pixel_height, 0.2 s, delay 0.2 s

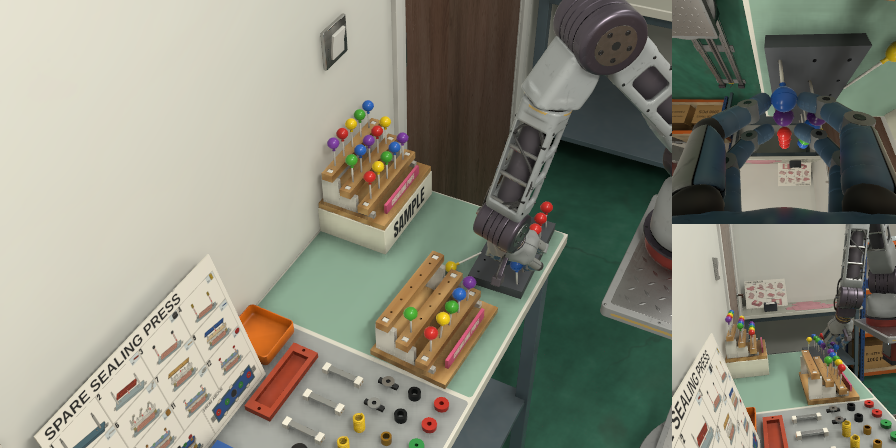R 285 1256 1241, 26 82 51, -89 0 46, 24, tips 19 -19 146, 18 21 146, -18 19 147, -18 -19 147. Base. Camera 1350, -4 68 73, 100 7 0

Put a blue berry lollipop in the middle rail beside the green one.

R519254095500500500501t500500500i500501500m500492500r500508500
